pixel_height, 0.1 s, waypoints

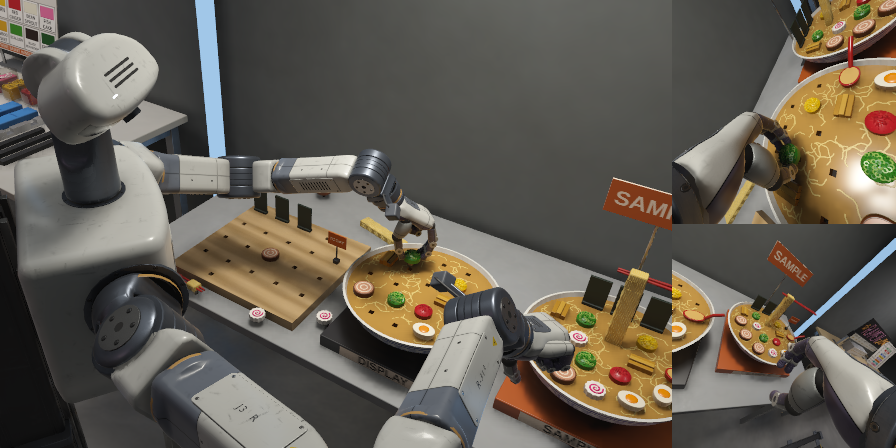R 309 660 613, 18 98 11, 85 -21 49, 35, tips 15 22 125, 24 71 125, 7 71 125, -10 40 66, -22 39 60. L 188 758 1016, -1 100 1, -98 -1 -21, 28, tips 15 -25 124, 24 -69 125, 6 -68 125, -10 -43 56, -22 -42 51. Base. Camera 888, 2 56 83, 100 -3 0

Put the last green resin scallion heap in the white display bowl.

R528365229500500500501t500500500i500499500m500500500r500500500l500500500 L410254126500499498486t502479493i499512497m500509496r500501501l500500500 B500500501
